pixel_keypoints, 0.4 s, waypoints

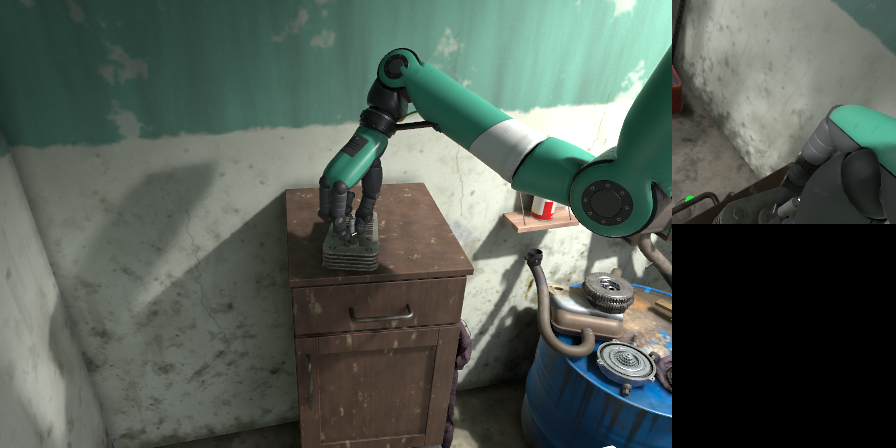R 26 7 862, 0 86 50, -79 31 -53, 3, tips 22 41 153, 24 74 155, 8 54 92. Camera 1297, 0 -86 -50

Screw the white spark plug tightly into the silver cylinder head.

R516411502520507494510507508t504534485i506465484m500499493
